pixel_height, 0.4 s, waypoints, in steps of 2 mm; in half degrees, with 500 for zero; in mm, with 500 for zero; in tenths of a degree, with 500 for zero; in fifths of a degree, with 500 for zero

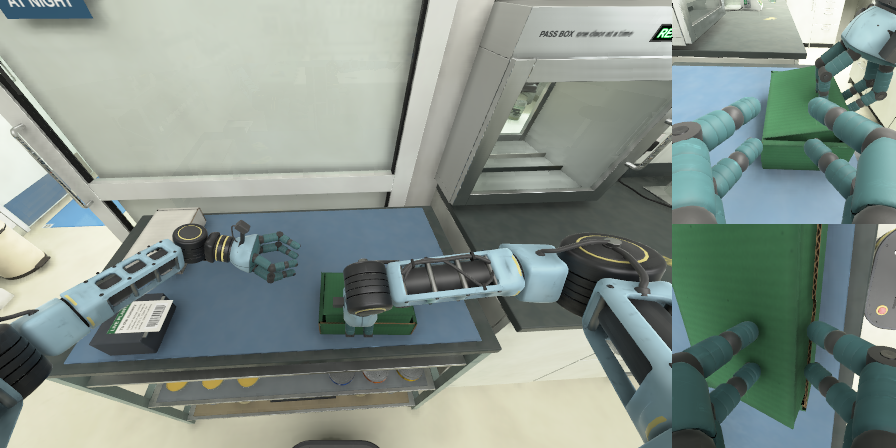R 48 540 257, 1 96 29, 0 29 -96, 34, tips 19 -26 131, 19 24 130, -19 24 131, -19 -27 131. L -103 469 352, 97 24 -1, 0 -4 -100, 34, tips 18 25 131, 19 -25 131, -19 -25 131, -19 25 131. Base. Head 0 45. Camera 1523, 0 71 71, 100 0 0

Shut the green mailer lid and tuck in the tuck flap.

R355317480490500501499t500501500i500500500m500500500r500501500 L291258527500500500499t500500500i500500500m500500500r500500500 B500500500 E500500
